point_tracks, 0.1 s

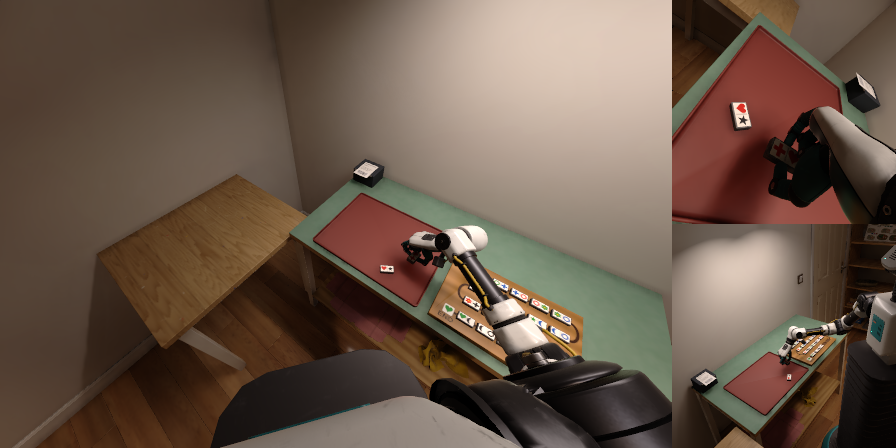R 276 120 796, 1 66 75, -68 -55 49, 13, tips 17 27 106, 18 66 108, 6 45 63, -10 43 56, -22 42 51. Base. Camera 744, 0 -66 -75
0: (422.2, 236.1, 0.705)
1: (416.7, 259.8, 0.787)
2: (408.7, 254.0, 0.804)
3: (0.017, 0.027, 0.106)
4: (0.018, 0.066, 0.108)
5: (0.006, 0.045, 0.063)
6: (-0.010, 0.043, 0.056)
7: (-0.022, 0.042, 0.051)
base: (0.000, 0.000, 0.000)

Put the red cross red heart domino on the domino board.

0: (440.1, 245.0, 0.682)
1: (430.8, 266.9, 0.768)
2: (425.0, 264.4, 0.775)
3: (0.017, 0.032, 0.104)
4: (0.019, 0.060, 0.105)
5: (0.006, 0.044, 0.063)
6: (-0.010, 0.044, 0.055)
7: (-0.021, 0.042, 0.052)
